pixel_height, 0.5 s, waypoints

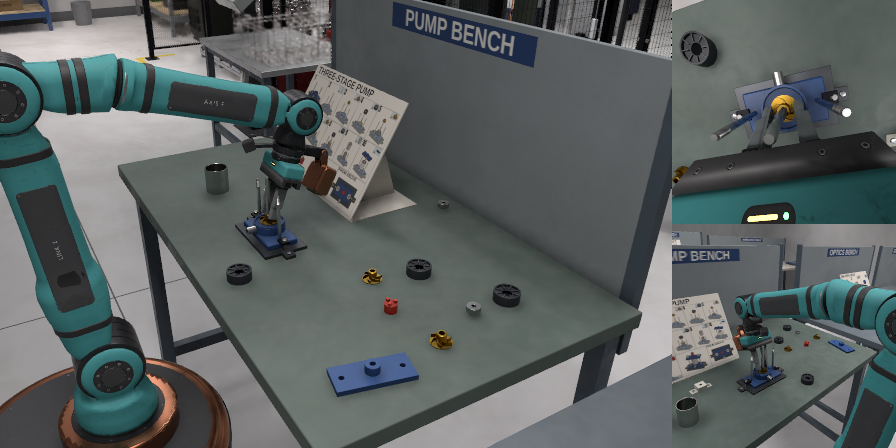R -145 628 1246, -29 94 -17, -49 1 87, 28. Camera 694, 0 47 88, 100 0 0

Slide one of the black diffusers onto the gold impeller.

R268197097500500500500
